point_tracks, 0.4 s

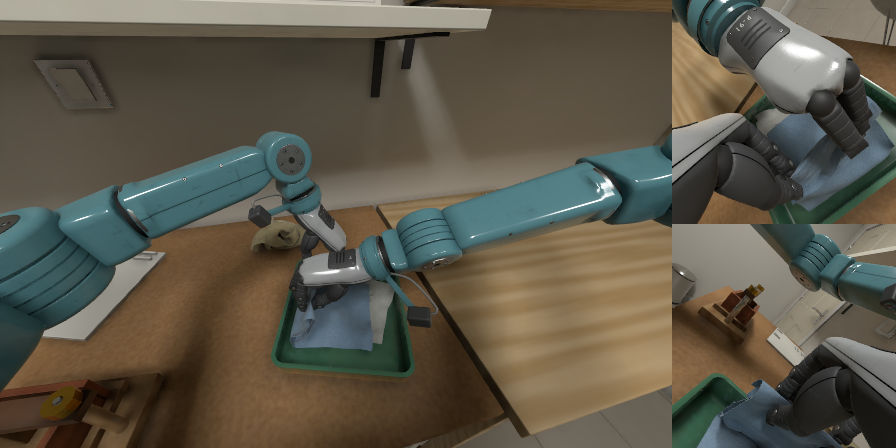R -49 136 382, -38 71 59, -92 -33 -20, 0, tips 13 37 125, 20 50 125, 5 51 127. L -44 85 447, -33 74 59, -94 -29 -17, 0, tips 15 -37 125, 21 -52 126, 5 -51 126. Base. Head -12 38. Camera 441, 0 -79 -62
0: (332.4, 259.2, 0.312)
1: (311.6, 304.2, 0.384)
2: (300.5, 301.2, 0.380)
3: (0.013, 0.037, 0.125)
4: (0.020, 0.050, 0.125)
5: (0.005, 0.051, 0.127)
10: (332.4, 220.8, 0.376)
11: (308.1, 264.1, 0.445)
12: (317.7, 266.7, 0.449)
13: (0.015, -0.037, 0.125)
14: (0.021, -0.052, 0.126)
15: (0.005, -0.051, 0.126)
base: (0.000, 0.000, 0.000)
head: (-0.209, 0.664)

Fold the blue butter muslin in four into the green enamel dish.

0: (337.9, 262.5, 0.315)
1: (315.6, 306.4, 0.387)
2: (304.6, 303.4, 0.383)
3: (0.019, 0.069, 0.110)
4: (0.019, 0.031, 0.116)
5: (0.005, 0.036, 0.120)
10: (337.0, 223.7, 0.379)
11: (311.5, 265.8, 0.449)
12: (321.3, 268.4, 0.452)
13: (0.018, -0.070, 0.110)
14: (0.019, -0.031, 0.116)
15: (0.005, -0.041, 0.120)
head: (-0.212, 0.664)
